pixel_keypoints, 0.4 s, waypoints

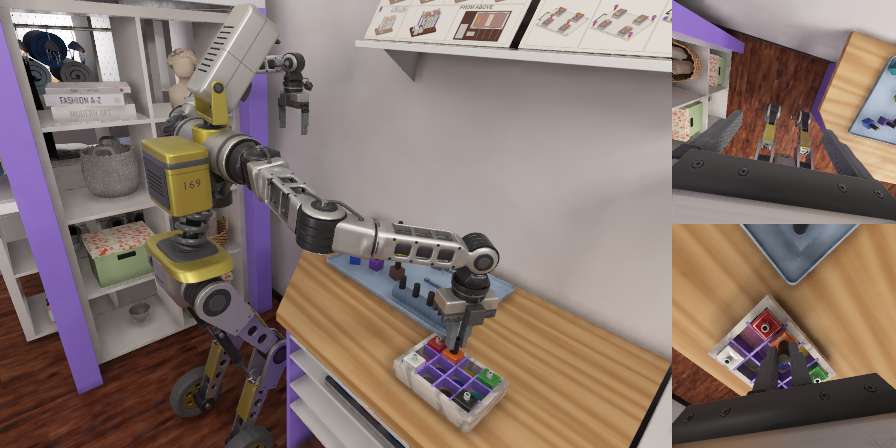R 247 241 803, -5 90 43, 98 -5 22, 16. L -148 -333 1354, -5 90 43, 69 35 -64, 110. Base. Camera 628, 5 -90 -43

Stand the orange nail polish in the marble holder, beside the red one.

R630602502608676500628673503 L457301500 B500500500
